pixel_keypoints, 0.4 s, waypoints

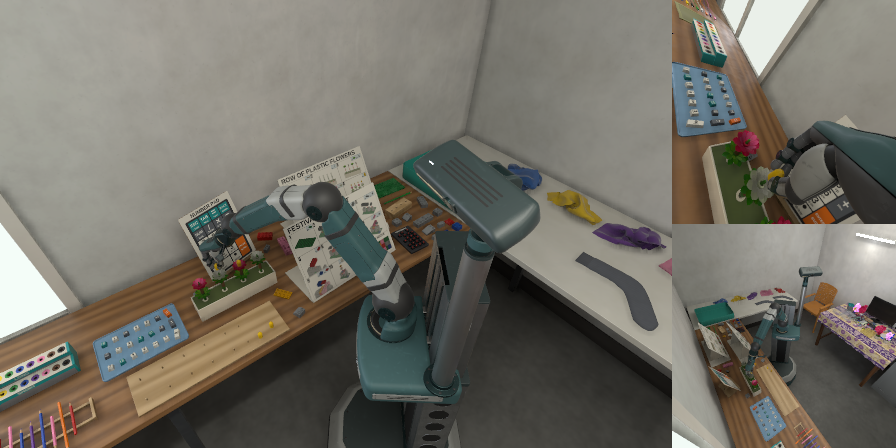R -408 139 1365, 3 75 66, -91 -26 33, 8, tips 15 34 124, 24 56 126, 7 58 125. Base. Camera 1192, -3 -75 -66

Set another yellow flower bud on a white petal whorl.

R372528510383567511379564509t501507498i499496499m500497499 B500500500
